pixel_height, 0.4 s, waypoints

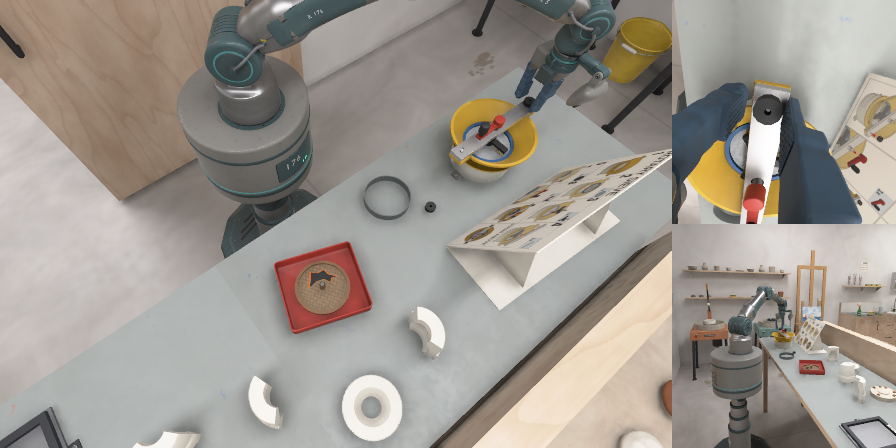R 499 779 723, 0 100 0, 52 0 -85, 36. Base. Camera 928, 0 90 45, 100 0 0

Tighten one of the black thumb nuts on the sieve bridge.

R536100148500388499500
